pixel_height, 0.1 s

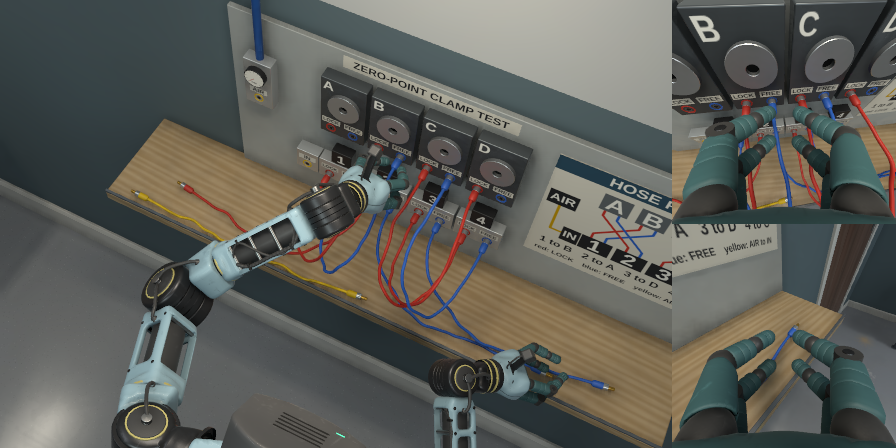R 428 1474 601, 89 40 21, 23 0 -97, 17, tips 19 -17 131, 19 17 131, -19 16 131, -19 -17 131. L 118 1235 870, 49 53 69, 82 0 -58, 17, tips 19 17 131, 19 -16 131, -19 -17 131, -19 17 131. Base. Camera 1559, 2 85 53, 100 -2 0

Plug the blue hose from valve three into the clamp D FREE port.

R552377073500500500500t500501500i500500500m500500499r500499499 L387175324500500500501t500500500i500500500m500500500r500500500
